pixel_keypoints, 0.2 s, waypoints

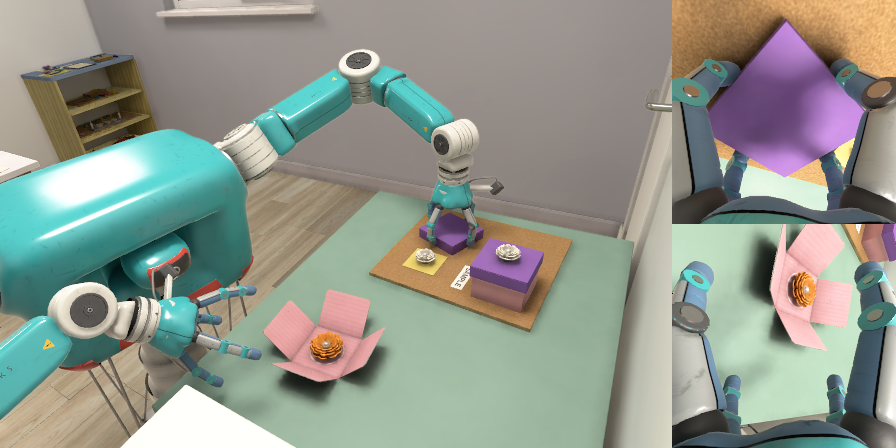R -158 171 694, 75 30 60, 58 16 -80, 126, tips 0 -72 123, 73 0 123, 0 72 123, -73 0 123. L 253 15 997, 10 84 53, 56 39 -73, 93, tips 0 54 124, 51 0 123, 0 -52 123, -53 0 123. Base. Camera 589, -10 -84 -53

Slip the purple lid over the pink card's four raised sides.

R321656504384634502417702502t500500501m500500501r500500500 L615434498630521504597494493t500486500i473500497m500527497r527500497 B500500500
